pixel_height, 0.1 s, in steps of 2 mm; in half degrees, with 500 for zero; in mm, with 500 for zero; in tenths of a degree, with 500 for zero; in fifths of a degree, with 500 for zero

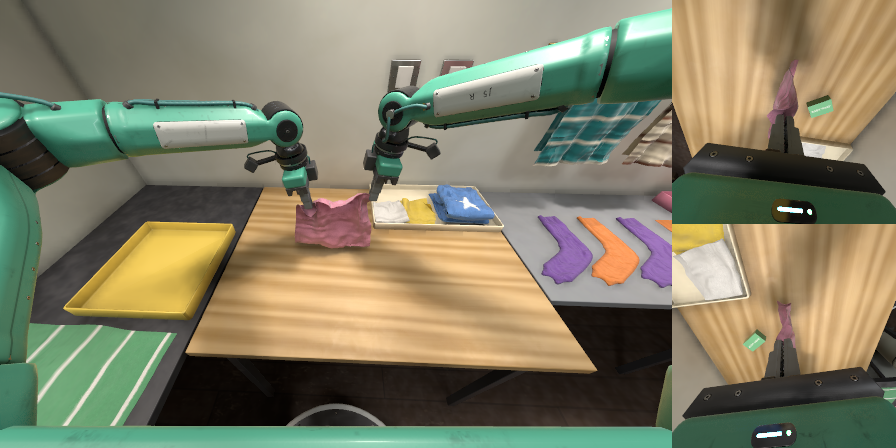R 96 339 468, -14 99 5, 1 5 -100, 2. L -74 364 467, 16 98 6, -3 -6 100, 2. Base. Head 0 43. Camera 1335, 0 69 73, 100 0 0

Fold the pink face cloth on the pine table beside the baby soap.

R373200494501500500503 L307208481501500500498 B500500500
